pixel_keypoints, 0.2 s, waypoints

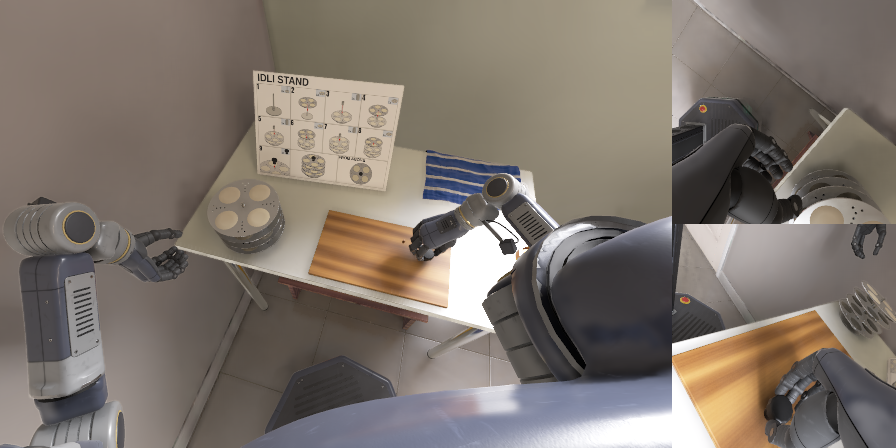R 240 78 742, 0 53 85, -98 17 -11, 27, tips 15 25 124, 21 67 126, 4 66 125, -12 59 122, -28 64 109. L -339 41 599, 35 -27 90, 33 -86 -39, 27, tips 15 -26 125, 21 -68 125, 4 -67 125, -12 -68 122, -28 -70 109. Base. Camera 710, 0 -53 -85

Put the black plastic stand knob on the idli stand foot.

R606498467597535470586538472t501514497i500496499m501494499r500501500l500500500 L280562499340516501338539497t500500500i500502500m500501499r500501499l500500500 B500501500
